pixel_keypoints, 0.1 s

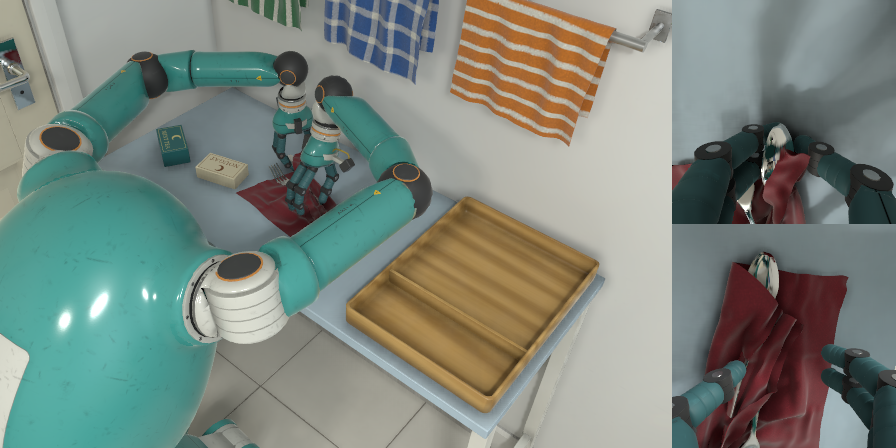R -53 -47 1414, -21 86 47, -63 25 -74, 65, tips 0 -42 145, 12 40 147, -12 40 147. L -93 -143 1547, 0 73 68, 93 -24 27, 6, tips 0 17 146, 12 -7 147, -12 -6 147. Base. Camera 966, 1 -73 -68

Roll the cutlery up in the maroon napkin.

R485386500488458502459473498t500500500i500500500m500500500 L456338500463404499454406501t500499500i500502499m500504499 B500500500
